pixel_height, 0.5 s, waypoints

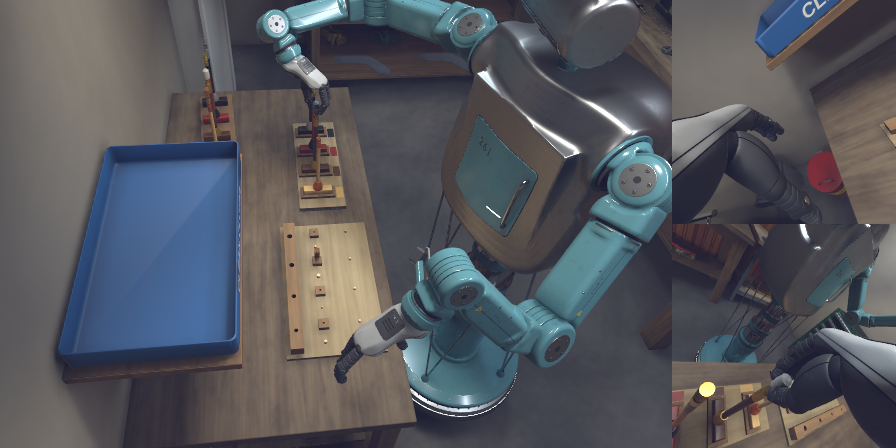R -20 854 1091, 6 100 -4, 80 -7 -60, 9, tips 15 36 124, 24 59 125, 7 59 125. L 92 812 380, 0 100 0, 91 0 43, 96, tips 15 12 123, 21 -106 124, 4 -106 125. Base. Camera 1104, 3 77 63, 100 -4 0

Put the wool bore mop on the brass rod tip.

R314107248500513500491t502513496i499494498m499493497 L371357292 B500500500
